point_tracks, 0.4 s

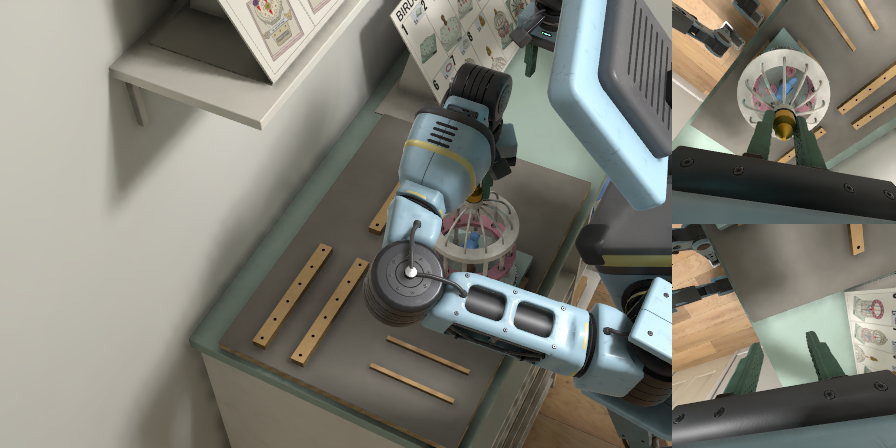R 363 -256 1659, 7 64 77, -81 -42 42, 52. L 217 -53 1516, 6 64 76, -100 7 2, 24. Base. Camera 2196, -6 -64 -77
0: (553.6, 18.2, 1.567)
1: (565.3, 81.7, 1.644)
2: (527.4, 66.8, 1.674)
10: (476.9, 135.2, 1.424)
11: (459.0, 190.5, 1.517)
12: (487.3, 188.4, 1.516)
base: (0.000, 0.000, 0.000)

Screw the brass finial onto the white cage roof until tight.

10: (477.6, 135.3, 1.424)
11: (455.6, 190.2, 1.517)
12: (490.8, 188.8, 1.515)
